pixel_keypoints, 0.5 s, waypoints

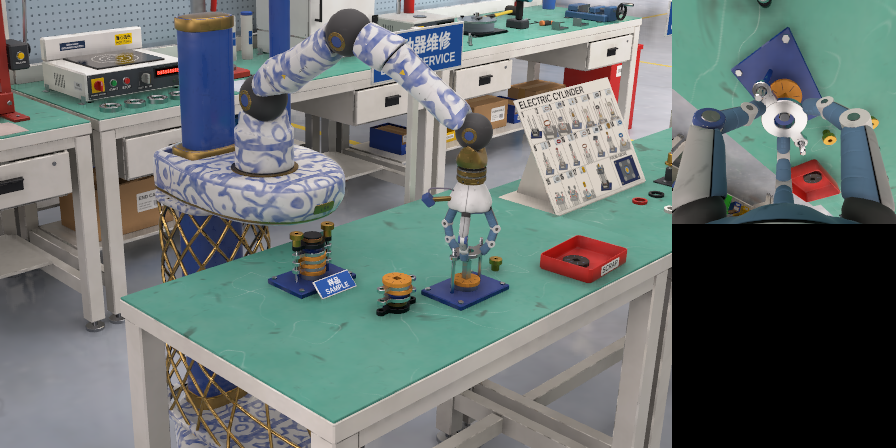R 272 52 2004, -1 94 35, 31 -33 89, 49, tips 0 -31 146, 28 16 146, -30 16 146. Base. Camera 848, 1 -94 -35

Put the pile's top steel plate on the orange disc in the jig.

R631477506626565509630551502t500514495i480493493m521489492 B500500500
